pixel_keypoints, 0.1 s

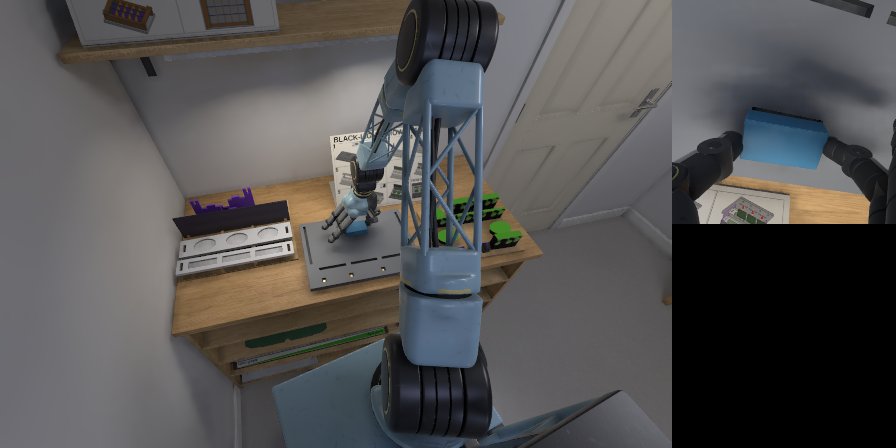R 73 4 1115, -7 60 80, -92 27 -28, 75, tips 0 -51 176, 30 108 170, 0 47 178, -30 108 170. Base. Camera 1779, 0 -64 -77

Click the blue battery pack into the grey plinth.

R523467503528496500509504504t500522497i500500500m500468493r500500500 B500500500
